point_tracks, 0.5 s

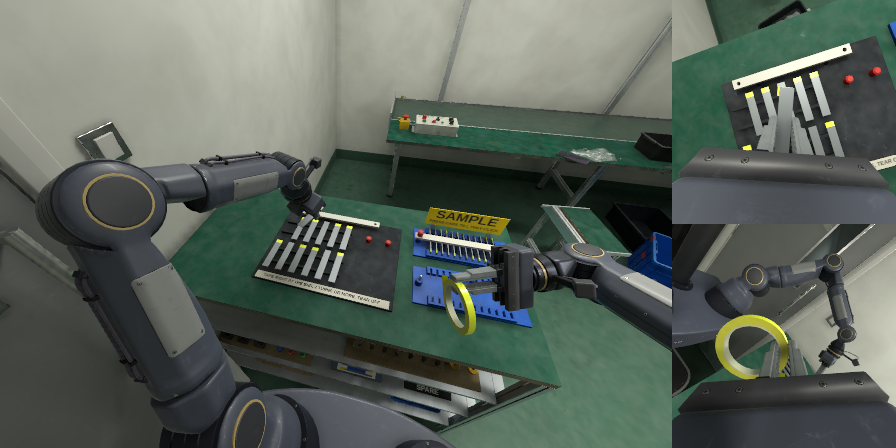R 229 110 456, -99 14 1, -14 -98 -17, 12. L -70 -32 738, 18 37 91, 80 49 -36, 19. Base. Camera 636, 0 -72 -70
0: (523.5, 273.5, 0.455)
1: (459.3, 290.7, 0.459)
2: (458.3, 274.3, 0.453)
10: (299.2, 193.0, 0.629)
11: (316.7, 215.5, 0.731)
12: (306.7, 209.4, 0.745)
base: (0.000, 0.000, 0.000)

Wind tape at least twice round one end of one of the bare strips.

0: (517.1, 267.6, 0.470)
1: (453.4, 279.3, 0.478)
2: (455.4, 272.6, 0.465)
10: (277.9, 196.8, 0.727)
11: (291.6, 216.4, 0.832)
12: (286.2, 215.1, 0.836)
